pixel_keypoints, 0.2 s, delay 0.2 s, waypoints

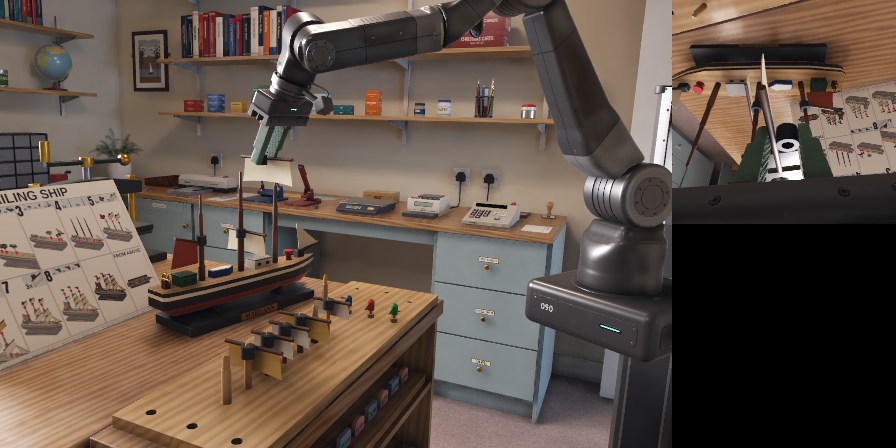R -131 -123 1024, -38 83 41, -57 14 -81, 26. Base. Camera 403, 3 -98 -18

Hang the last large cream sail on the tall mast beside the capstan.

R455282582441367574428367583 B500500500
